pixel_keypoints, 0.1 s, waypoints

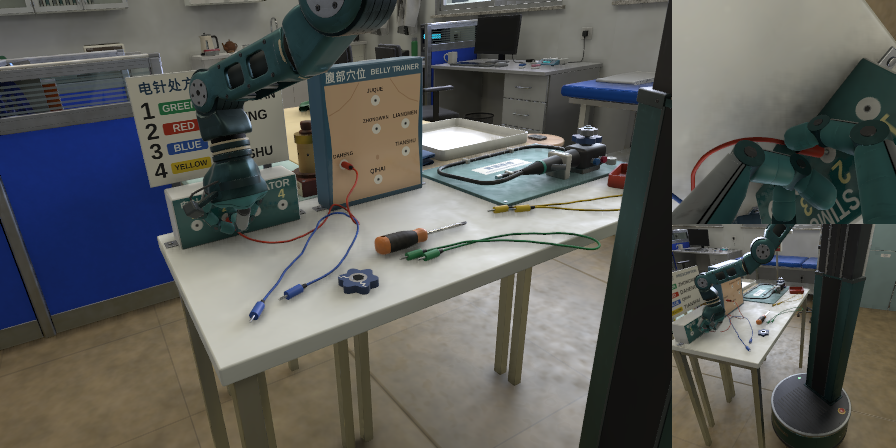R -172 16 820, -13 71 69, -47 -66 59, 15, tips 0 29 104, 9 5 136, -8 5 136. Base. Camera 348, -7 -92 -39

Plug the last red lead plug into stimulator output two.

R397427505400512511396501500t500500500i489493491m510494492 B501500500
